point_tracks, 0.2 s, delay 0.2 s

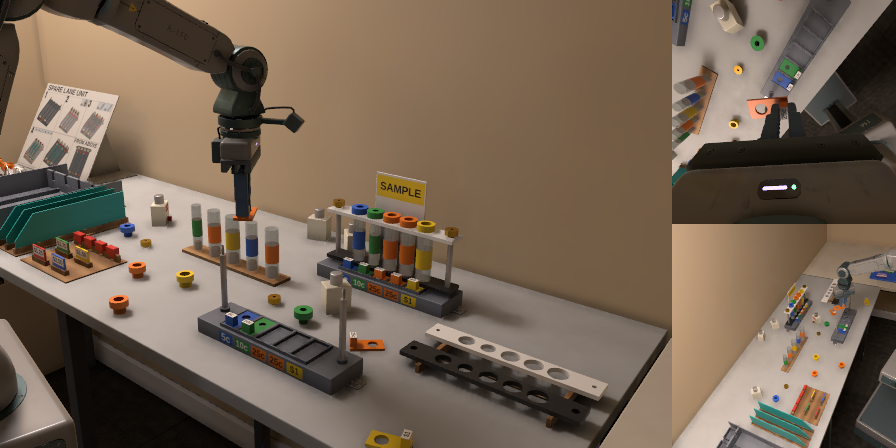R -153 -28 1080, -2 94 34, -3 34 -94, 11. Base. Camera 582, 2 -94 -33
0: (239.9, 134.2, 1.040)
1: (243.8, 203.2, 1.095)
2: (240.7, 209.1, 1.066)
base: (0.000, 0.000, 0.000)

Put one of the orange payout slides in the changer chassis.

0: (255.4, 194.3, 1.025)
1: (262.0, 262.1, 1.077)
2: (252.5, 267.8, 1.055)
